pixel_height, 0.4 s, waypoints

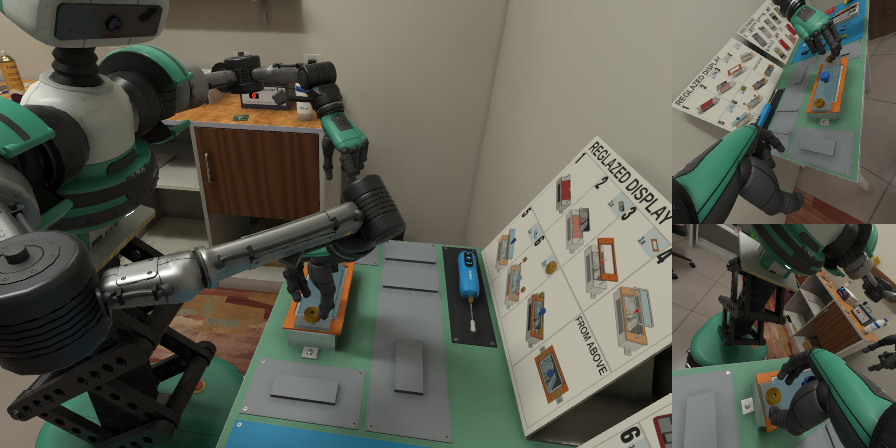R -32 433 509, 0 100 0, -62 0 78, 39, tips 15 20 124, 24 73 125, 6 74 125, -10 40 66, -21 39 59. L 13 393 850, 0 100 0, -59 0 81, 43, tips 15 -7 125, 15 -86 126, 6 -44 74, -10 -40 66, -21 -39 60. Base. Camera 513, 0 51 86, 100 -1 0

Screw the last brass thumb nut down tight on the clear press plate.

R311307069499500500500t500500500m500500500r500500500l500500500 L339179121500500500499t500500500i500500500m500500500r500500499l500500500 B500500500
